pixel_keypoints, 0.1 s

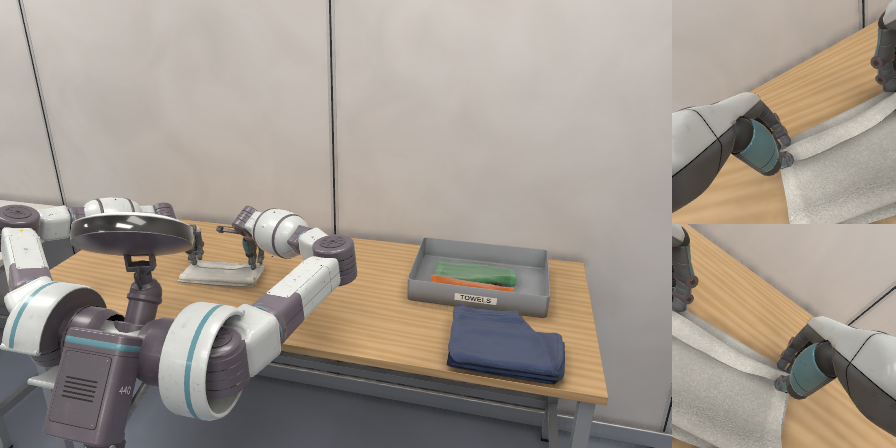R -295 137 2118, -2 89 46, 15 -45 88, 14, tips 21 41 154, 30 75 154, 6 75 155. L -516 124 2152, 9 89 46, -16 46 -87, 13, tips 22 -41 153, 30 -75 154, 6 -75 154. Base. Camera 1799, -2 -92 -40

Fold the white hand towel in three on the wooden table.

R417511499417559500420549504t500498500i500503500m500501500 L353506500358552499362542503t500502500i500497500m500498500 B500500500
